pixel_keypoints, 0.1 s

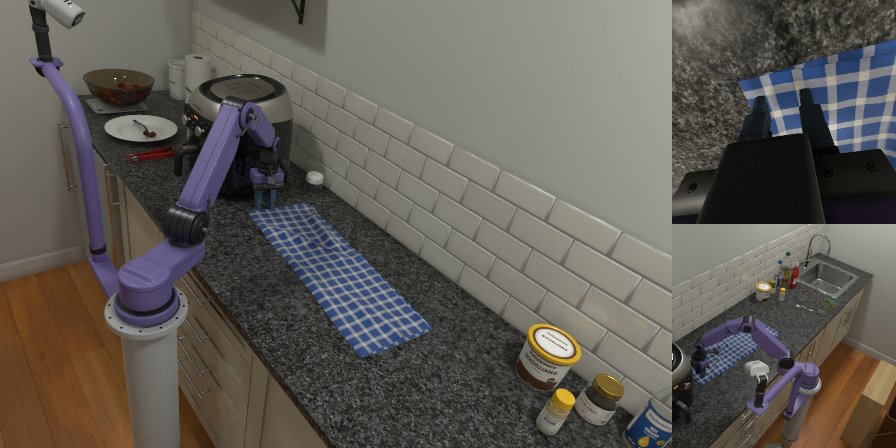R -228 -61 1489, -15 83 53, 90 -11 43, 32. Camera 809, 16 -83 -53

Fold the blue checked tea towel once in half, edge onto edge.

R437418499425468502444467499
